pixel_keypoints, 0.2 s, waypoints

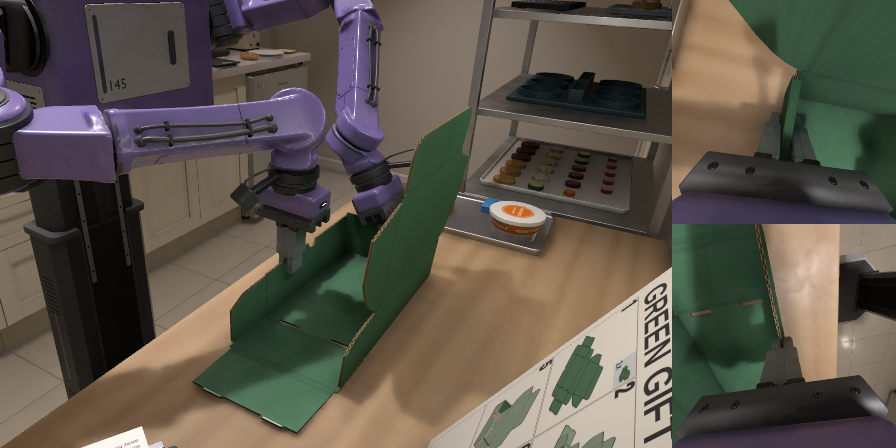R -67 56 760, -7 88 46, -87 -28 40, 3. L 113 47 871, 40 90 17, -47 36 -81, 15. Base. Camera 443, 4 -90 -43

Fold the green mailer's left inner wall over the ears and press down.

R459450504459563506450557503 L540447503563549505569539500 B500500500
